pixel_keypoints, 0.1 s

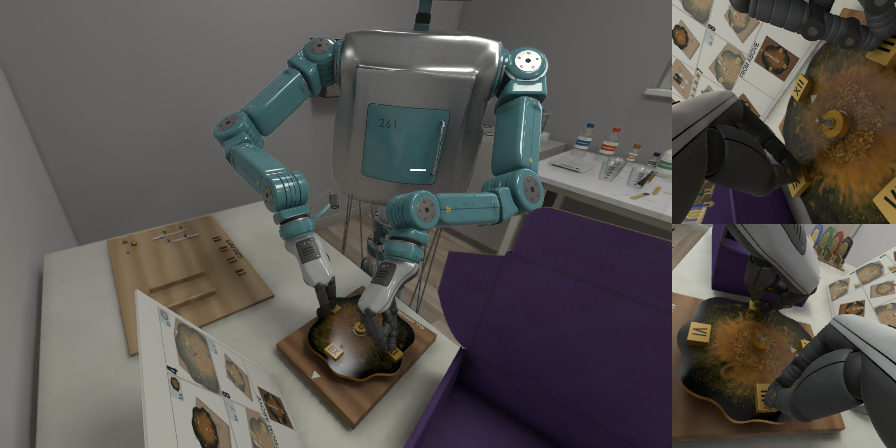R -11 146 592, 21 82 54, 26 49 -83, 0, tips 16 42 124, 17 51 125, 6 45 63. L 84 196 520, 21 95 22, 71 -30 64, 0, tips 10 -46 123, 17 -52 125, 6 -45 63. Base. Camera 1288, 5 -86 -50

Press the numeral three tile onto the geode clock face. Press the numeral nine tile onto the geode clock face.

R479543499492610500495621500t500513495i503486495m500500500 L539577493556669501547682495t507491497i502512495m500500500 B500500500
